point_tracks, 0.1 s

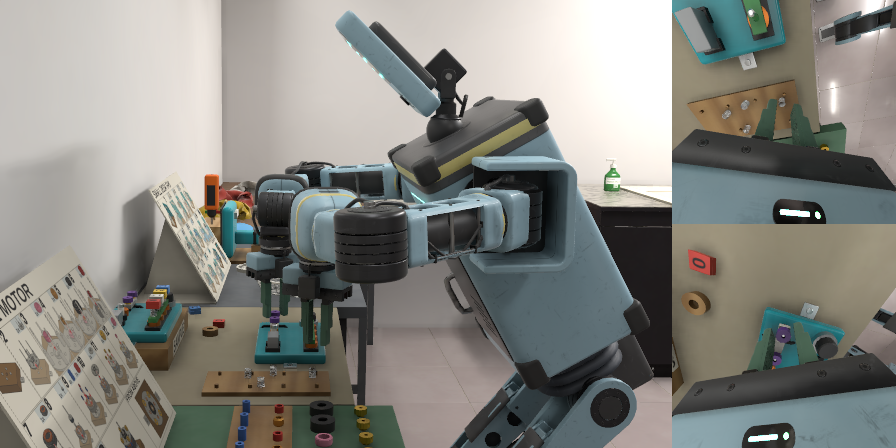R -124 176 1667, -2 99 17, 84 -7 54, 28. L -33 194 1406, -2 99 16, 92 8 -38, 21. Base. Camera 1297, 2 -99 -16
0: (275.0, 251.7, 1.648)
1: (263.9, 310.9, 1.655)
2: (284.6, 307.9, 1.680)
10: (316.7, 267.4, 1.386)
11: (326.5, 337.3, 1.398)
12: (304.8, 334.1, 1.414)
base: (0.000, 0.000, 0.000)

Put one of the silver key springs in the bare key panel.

0: (274.5, 251.6, 1.648)
1: (267.0, 311.9, 1.648)
2: (281.4, 306.9, 1.687)
10: (316.7, 267.3, 1.386)
11: (326.5, 337.2, 1.398)
12: (304.7, 334.0, 1.414)
